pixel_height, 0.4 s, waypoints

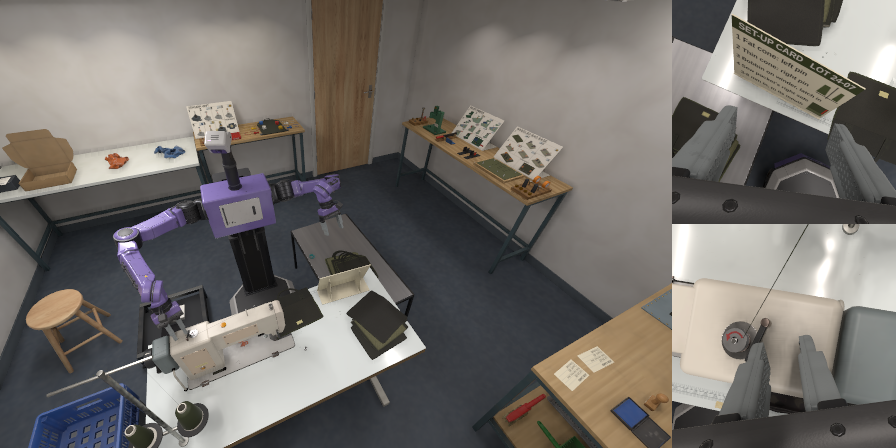R -605 1091 586, 29 91 -31, -72 0 -70, 28. L 0 985 1090, 26 91 -33, -79 0 -62, 80. Base. Camera 1359, 1 66 75, 100 -1 0

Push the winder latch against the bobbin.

R175328289501500500501 L333228374 B500500500
